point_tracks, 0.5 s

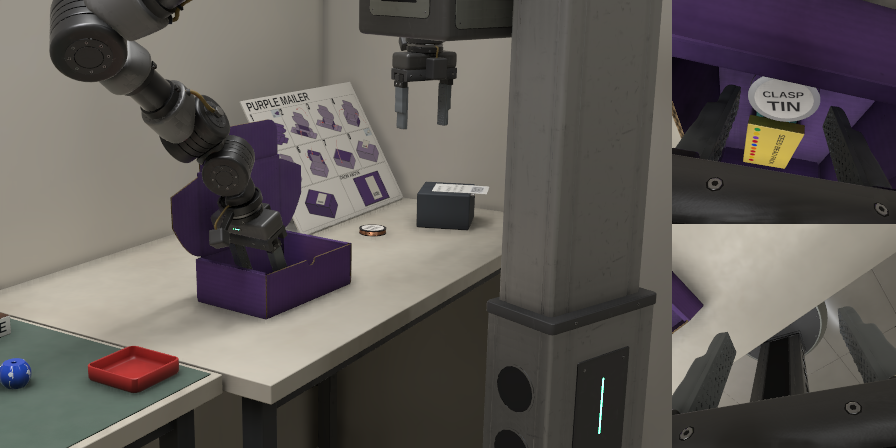R 155 -185 1824, -1 97 25, 84 -13 53, 80. L -117 82 1661, 22 82 53, -81 -15 57, 65. Base. Camera 540, 0 -97 -25
0: (424.0, 51.3, 1.794)
1: (399.0, 121.3, 1.797)
2: (443.6, 117.3, 1.850)
10: (243.2, 212.7, 1.597)
11: (243.1, 269.1, 1.685)
12: (283.2, 278.4, 1.636)
base: (0.000, 0.000, 0.000)

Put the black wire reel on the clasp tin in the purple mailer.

0: (425.1, 75.6, 1.844)
1: (389.9, 136.4, 1.888)
2: (443.7, 144.0, 1.874)
10: (222.0, 151.7, 1.535)
11: (225.5, 212.9, 1.624)
12: (257.4, 227.0, 1.563)
